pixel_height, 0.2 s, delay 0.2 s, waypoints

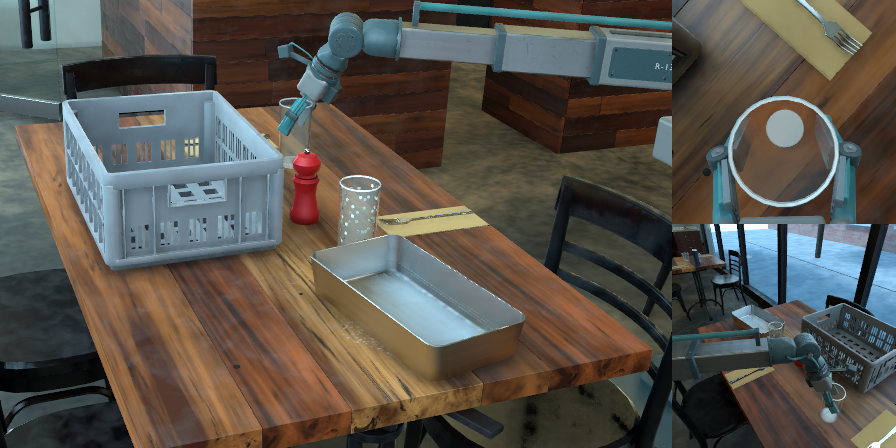R -55 658 1974, -44 88 19, 39 0 92, 62. Base. Camera 747, 2 41 91, 100 -5 0

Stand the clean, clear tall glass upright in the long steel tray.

R295095154500501500487 B500501500
